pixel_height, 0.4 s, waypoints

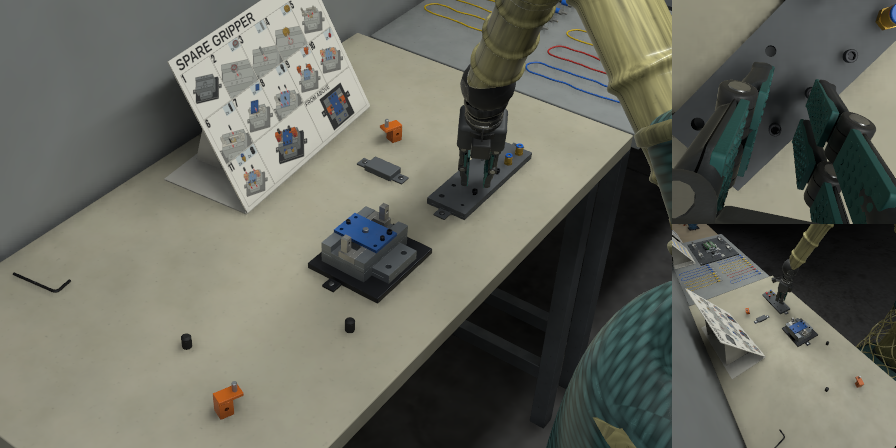R 256 1107 1527, 3 96 29, 99 0 -13, 26. Base. Camera 1164, 0 63 78, 100 0 0

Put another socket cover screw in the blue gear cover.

R475175043
